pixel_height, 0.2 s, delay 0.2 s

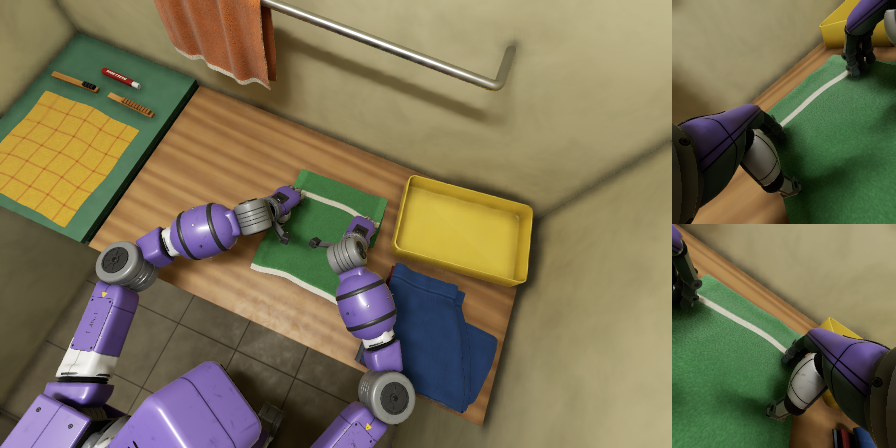R 98 954 292, 0 100 0, 46 0 89, 66, tips 15 6 124, 21 87 126, 4 87 125, -12 88 121. L -77 953 362, 0 100 0, -51 0 -86, 67, tips 15 -6 124, 21 -88 125, 4 -87 125, -13 -88 122. Base. Camera 987, 5 94 33, 100 -5 0

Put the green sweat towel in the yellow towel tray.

R352239028500500500501t500499500i500501500m500500500r500500500 L290214029500500500501t500500500i500500500m500500500r500500500 B500500500
